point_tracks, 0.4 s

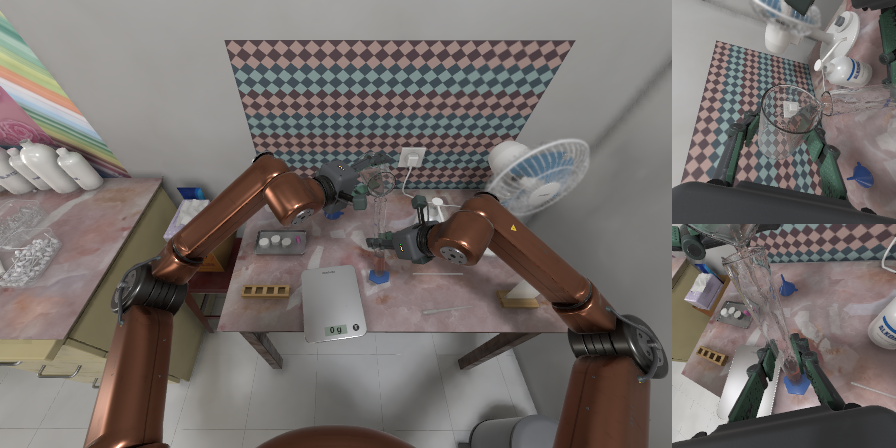R 114 43 709, -42 6 91, 85 -32 42, 28. L 101 -125 653, 68 -32 66, -27 73 63, 68. Camera 749, 0 -63 -78
0: (407.1, 239.0, 0.600)
1: (370.2, 242.2, 0.699)
2: (384.2, 236.0, 0.719)
10: (343.7, 183.1, 0.574)
11: (369.6, 186.9, 0.680)
12: (382.6, 156.8, 0.625)

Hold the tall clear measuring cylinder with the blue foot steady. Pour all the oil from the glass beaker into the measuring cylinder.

0: (407.2, 238.8, 0.600)
1: (371.4, 241.5, 0.700)
2: (383.1, 236.4, 0.717)
10: (344.0, 183.7, 0.572)
11: (370.3, 184.6, 0.675)
12: (382.3, 158.4, 0.624)
